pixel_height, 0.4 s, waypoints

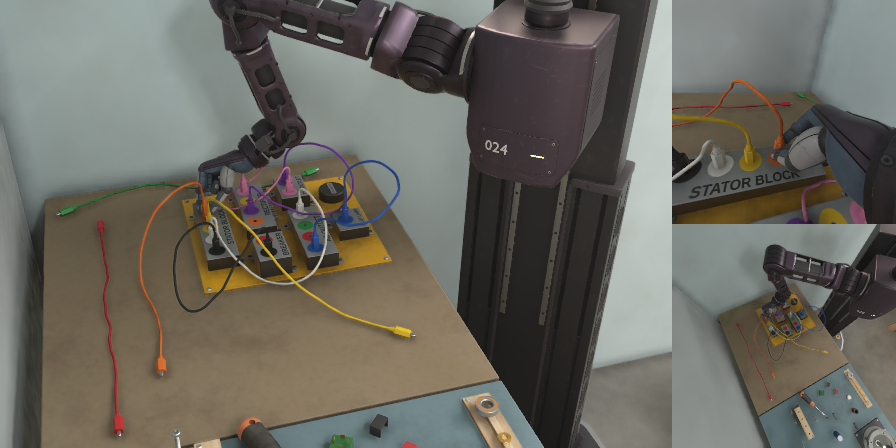R -237 786 1261, -26 80 -54, -95 -12 27, 0, tips 14 31 104, 13 49 106, 5 38 52, -8 36 47, -18 35 42. Base. Camera 829, -1 55 84, 100 1 0

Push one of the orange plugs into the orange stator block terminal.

R207210036500538499500t499530483i508463477m500500500r499500500l500499501 B500500500
